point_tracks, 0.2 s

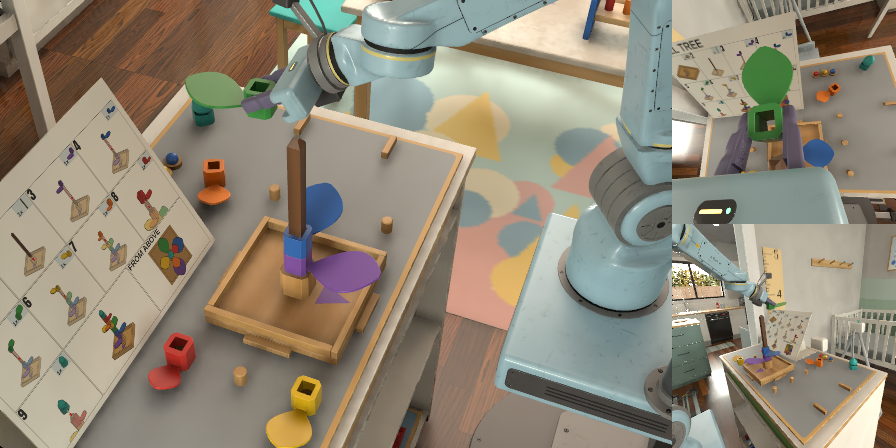R -88 -169 1131, -81 19 55, 31 -67 68, 33. Base. Camera 1036, 1 -70 -71
0: (343.9, 56.9, 1.065)
1: (255.5, 97.2, 1.114)
2: (271.0, 73.0, 1.149)
base: (0.000, 0.000, 0.000)

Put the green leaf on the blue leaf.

0: (347.5, 78.9, 1.029)
1: (261.2, 107.5, 1.091)
2: (267.9, 97.9, 1.104)
